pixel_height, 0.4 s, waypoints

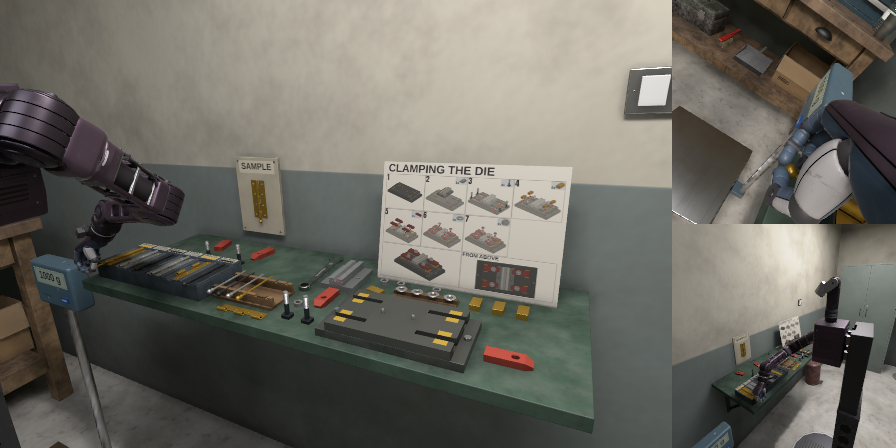R -701 433 1063, -10 98 -17, -87 0 49, 0, tips 15 31 90, 16 47 92, 6 36 63, -8 34 55, -18 32 49. Base. Camera 469, -1 29 96, 100 5 0

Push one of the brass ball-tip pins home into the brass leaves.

R097268036500500500501t500499500i500500500m500500500r500500500l500500500 B500500500
